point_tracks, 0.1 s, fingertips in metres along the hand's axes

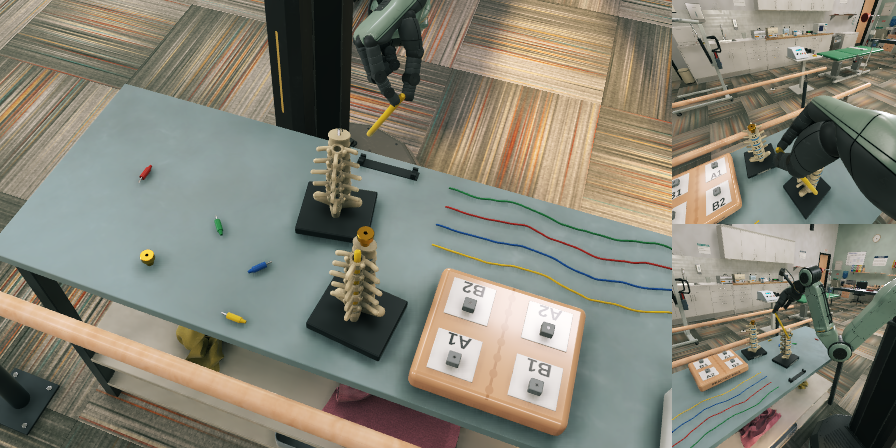R 101 -210 1051, 22 91 34, -92 31 -23, 0, tips 19 43 148, 22 67 150, 8 54 76, -13 52 67. Base. Camera 1097, 1 -59 -81
0: (383.2, 15.7, 1.010)
1: (403.6, 90.4, 1.054)
2: (392.4, 93.8, 1.049)
3 thumb: (0.019, 0.043, 0.148)
4 index: (0.022, 0.067, 0.150)
5 middle: (0.008, 0.054, 0.076)
6 ring: (-0.013, 0.052, 0.067)
base: (0.000, 0.000, 0.000)

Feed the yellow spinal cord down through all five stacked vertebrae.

0: (376.6, 0.3, 0.993)
1: (396.6, 78.4, 1.021)
2: (384.5, 81.0, 1.017)
3 thumb: (0.021, 0.054, 0.144)
4 index: (0.024, 0.056, 0.146)
